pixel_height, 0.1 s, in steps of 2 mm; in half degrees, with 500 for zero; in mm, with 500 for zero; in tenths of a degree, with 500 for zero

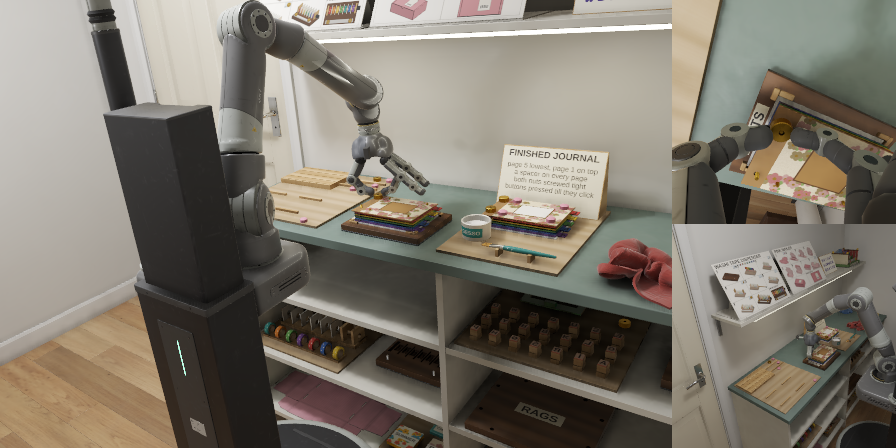R 62 548 1560, 6 100 -1, 96 -7 -28, 18, tips 0 -24 158, 30 126 155, 0 17 160, -30 124 157. Base. Camera 1435, -4 37 93, 99 11 0

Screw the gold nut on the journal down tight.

R378194442500501500485t500505497i500500500m500490496r500502499 B500500500
